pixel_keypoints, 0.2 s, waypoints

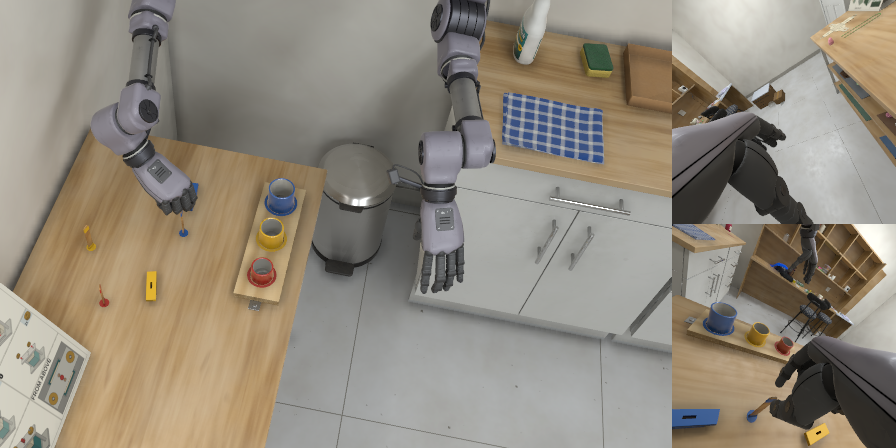R -324 -41 1644, 0 58 81, 84 44 -31, 8, tips 15 30 125, 22 62 125, 5 44 74, -11 40 66, -27 38 60. L 166 70 1508, -10 57 81, -15 -82 56, 96, tips 15 12 123, 26 -105 124, 5 -106 125, -16 -106 122, -40 -102 103. Base. Camera 1452, 10 -57 -81

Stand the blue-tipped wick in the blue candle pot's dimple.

R336422508342473507349480508t500501500i500500500m500501500r500500500l500499500 L598500500 B500500500
